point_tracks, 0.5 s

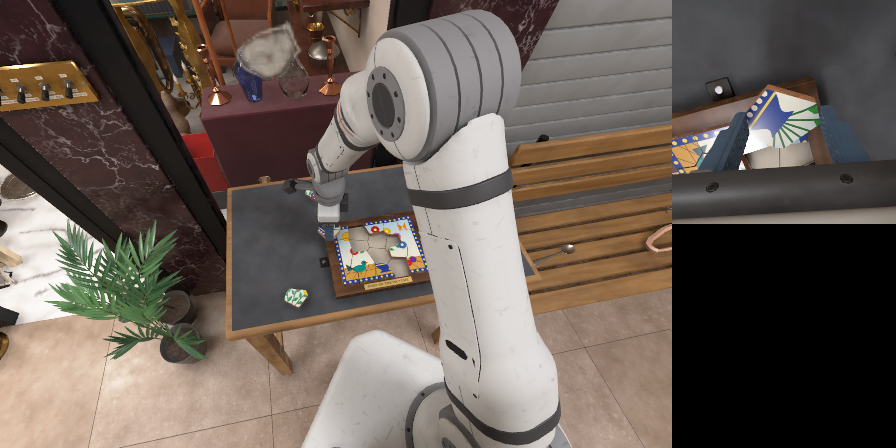R -17 2 798, 0 55 84, 0 -84 55, 62. Base. Head 26 57. Camera 739, 0 -55 -83
0: (327.8, 194.8, 0.698)
1: (328.4, 237.6, 0.775)
2: (328.8, 210.9, 0.820)
base: (0.000, 0.000, 0.000)
head: (0.460, 0.988)

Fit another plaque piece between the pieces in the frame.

0: (376.9, 215.3, 0.677)
1: (382.9, 252.6, 0.761)
2: (360.6, 232.9, 0.793)
head: (0.457, 0.988)
